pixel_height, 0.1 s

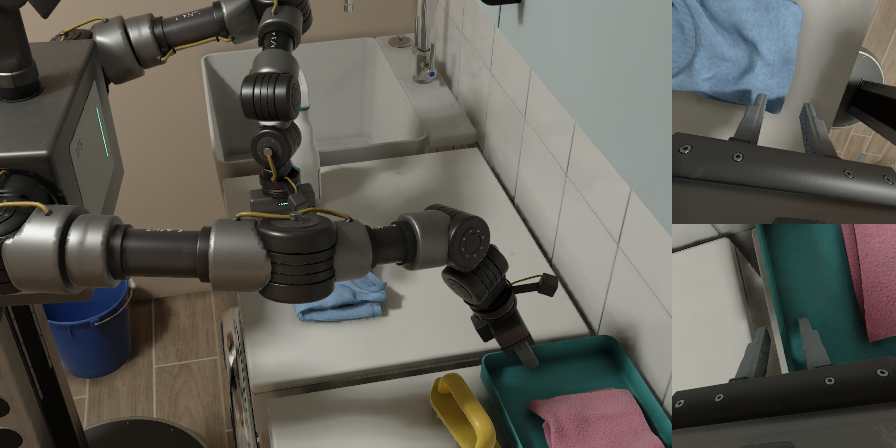R 273 961 920, 46 89 8, 18 0 -98, 34. L -111 928 1136, 4 98 -21, -98 0 -18, 39. Base. Camera 995, -2 61 80, 100 3 0

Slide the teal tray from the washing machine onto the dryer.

R524350034500500499492 L286252067 B500500500
